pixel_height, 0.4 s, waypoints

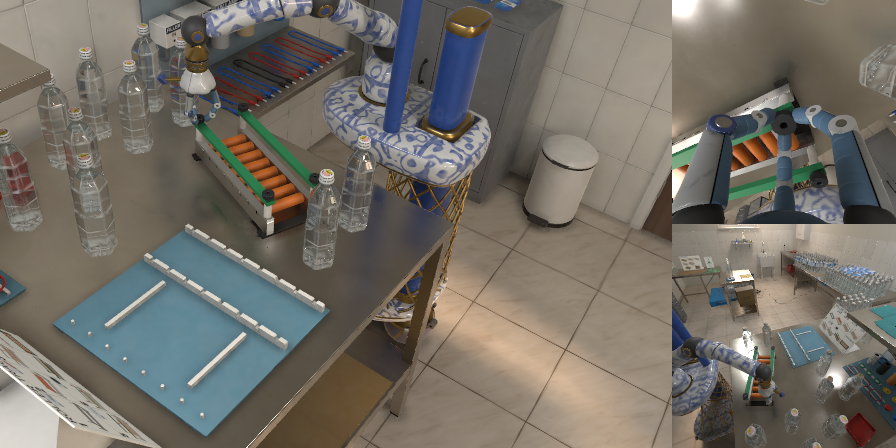R -279 1066 1618, -1 100 -1, 37 1 93, 23, tips 0 -19 145, 17 10 146, -17 11 146. Base. Camera 1200, 6 66 75, 100 -9 0

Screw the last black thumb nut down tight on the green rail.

R198115136500508500501t500499500i501500500m499500500 B500500500
